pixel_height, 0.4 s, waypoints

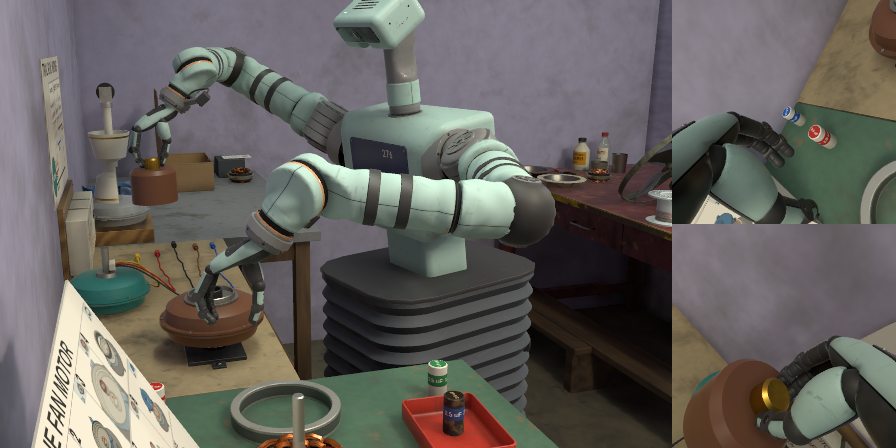R -367 226 1433, 0 100 0, -94 0 -35, 20, tips 14 23 105, 17 59 106, 3 53 105. L -140 354 919, -1 100 -6, 100 0 -9, 42, tips 13 -12 104, 20 -67 105, 5 -67 105. Base. Camera 527, 0 24 97, 100 0 0

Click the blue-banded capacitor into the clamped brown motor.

R151160302500500500485t501519494i500482494m500499500 L232315173500500500499t500500500i500501500m500500500 B520531392
